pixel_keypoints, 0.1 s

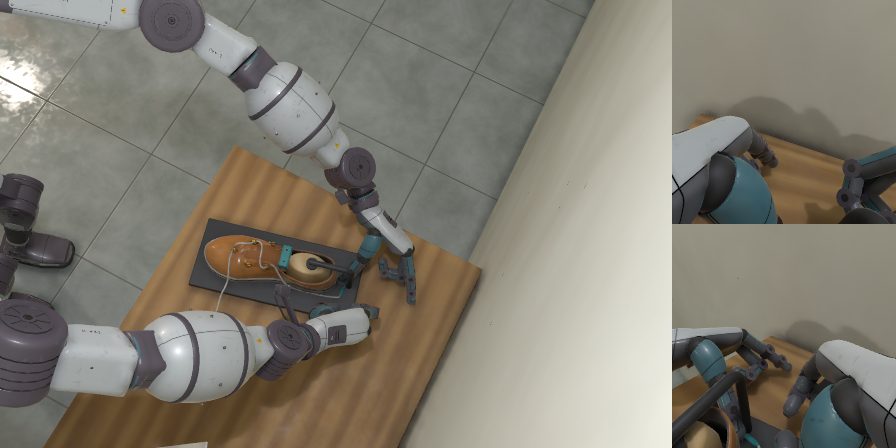R 17 166 1608, 1 -17 98, 100 7 0, 7, tips 24 39 133, 27 78 135, 9 54 93. L 86 131 1648, -23 94 26, -97 -25 3, 87, tips 21 16 150, 21 -129 153, 9 -54 93. Base. Camera 1613, 5 -34 -94

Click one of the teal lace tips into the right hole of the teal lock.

R508650499499622499515624499t500500500i500500499m500500500 L556506498515580498568599498t511504499i500501500m500500500 B500500500
